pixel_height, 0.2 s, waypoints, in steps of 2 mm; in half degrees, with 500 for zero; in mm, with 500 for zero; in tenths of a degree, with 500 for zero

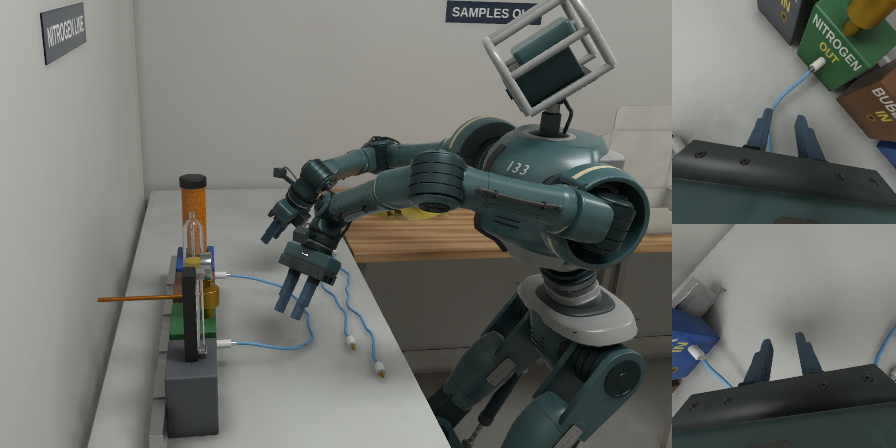R -134 595 1550, -51 82 26, 47 1 88, 32. L -67 597 1168, -38 83 -42, -75 0 66, 32. Base. Camera 1472, 1 34 94, 100 -4 0

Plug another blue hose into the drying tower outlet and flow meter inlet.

R283230435500529500500 L305307435499471500500 B500500500
